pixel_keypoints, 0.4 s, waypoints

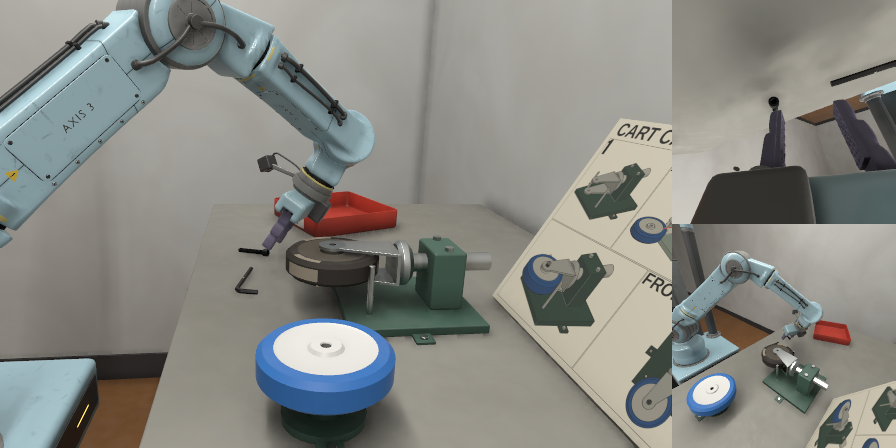R -95 19 885, -56 79 24, -18 16 -97, 46. Base. Camera 305, 4 -96 -27

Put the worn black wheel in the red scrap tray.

R453418506437527452440521447 B500500500
